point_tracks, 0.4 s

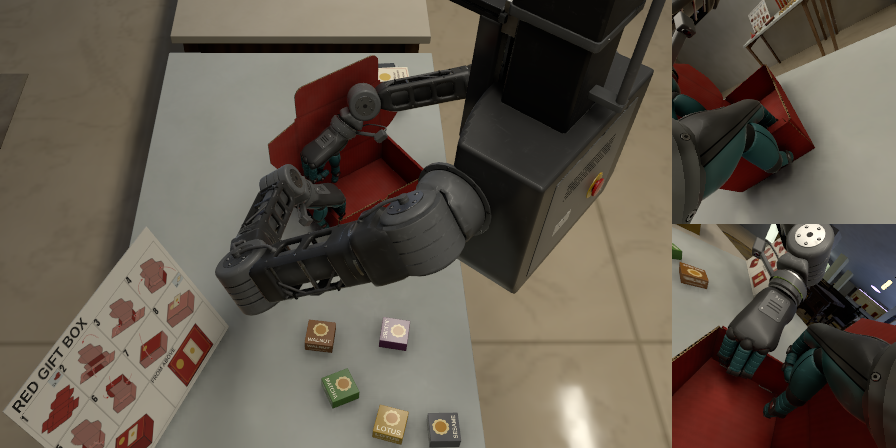R -44 -93 1803, -14 69 71, -82 32 -47, 20, tips 15 -3 125, 19 30 86, 5 34 70, -9 31 65. L -15 -2 1796, 1 60 80, -82 47 -34, 3, tips 16 -37 123, 22 -55 125, 3 -56 124, -12 -57 120. Base. Camera 1416, 1 -64 -77
0: (322.7, 143.4, 1.718)
1: (323.2, 180.4, 1.813)
2: (308.9, 185.5, 1.794)
3: (0.015, -0.003, 0.125)
4: (0.019, 0.030, 0.086)
5: (0.005, 0.034, 0.070)
6: (-0.009, 0.031, 0.065)
10: (327.5, 189.2, 1.700)
11: (324.5, 224.5, 1.793)
12: (332.7, 219.7, 1.800)
13: (0.016, -0.037, 0.123)
14: (0.022, -0.055, 0.125)
15: (0.003, -0.056, 0.124)
16: (-0.012, -0.057, 0.120)
base: (0.000, 0.000, 0.000)

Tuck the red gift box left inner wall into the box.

0: (322.4, 149.9, 1.735)
1: (323.5, 186.0, 1.831)
2: (308.2, 191.5, 1.811)
3: (0.016, -0.003, 0.124)
4: (0.019, 0.031, 0.079)
5: (0.005, 0.040, 0.065)
6: (-0.009, 0.036, 0.060)
10: (327.4, 189.4, 1.701)
11: (325.0, 224.3, 1.793)
12: (332.1, 220.2, 1.800)
13: (0.018, -0.064, 0.110)
14: (0.020, -0.036, 0.115)
15: (0.005, -0.045, 0.119)
16: (-0.012, -0.055, 0.120)
